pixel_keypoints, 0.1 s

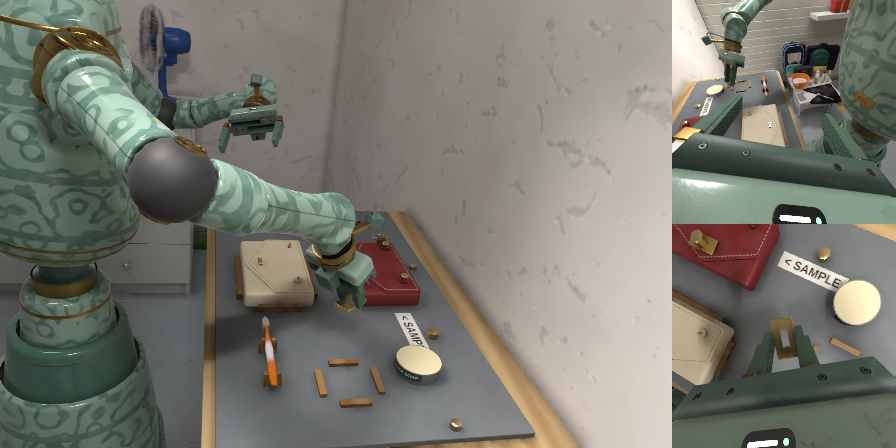R 27 129 984, 21 66 72, 76 35 -55, 29. L -193 -178 1216, -4 68 -73, -99 9 13, 110. Base. Camera 1396, 12 -90 -41

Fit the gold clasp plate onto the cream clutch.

R487527523493583517503589535 L420336500 B500500500
